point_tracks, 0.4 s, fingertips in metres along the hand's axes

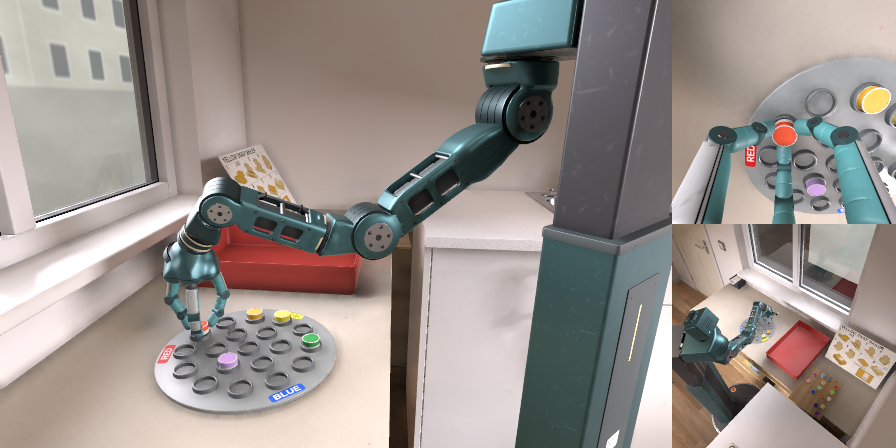R -250 181 772, 1 96 28, 95 7 -29, 24, tips 0 -20 152, 19 11 152, -17 10 152. Base. Camera 1239, -1 -96 -27
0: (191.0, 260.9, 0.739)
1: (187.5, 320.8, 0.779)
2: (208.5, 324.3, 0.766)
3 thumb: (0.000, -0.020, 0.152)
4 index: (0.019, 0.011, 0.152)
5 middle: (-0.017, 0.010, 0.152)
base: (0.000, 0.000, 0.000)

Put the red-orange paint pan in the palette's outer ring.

0: (191.3, 263.7, 0.740)
1: (191.1, 323.9, 0.778)
2: (205.1, 326.3, 0.769)
3 thumb: (0.000, -0.010, 0.148)
4 index: (0.006, 0.003, 0.145)
5 middle: (-0.003, 0.003, 0.146)
